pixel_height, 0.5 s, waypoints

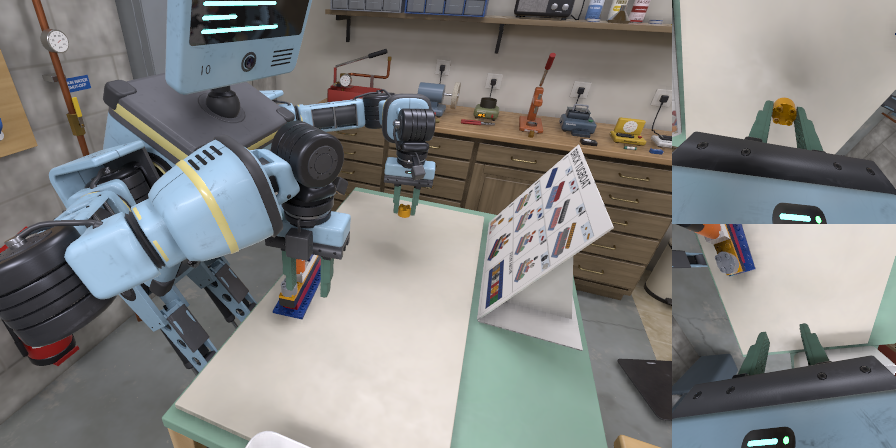R -32 384 455, 0 100 0, 96 0 -27, 44. L 182 455 831, 1 100 0, -97 1 23, 30. Base. Camera 571, 1 52 85, 100 -3 0

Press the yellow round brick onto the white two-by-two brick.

R307285186499500500500 L365210141500503501470 B500500500
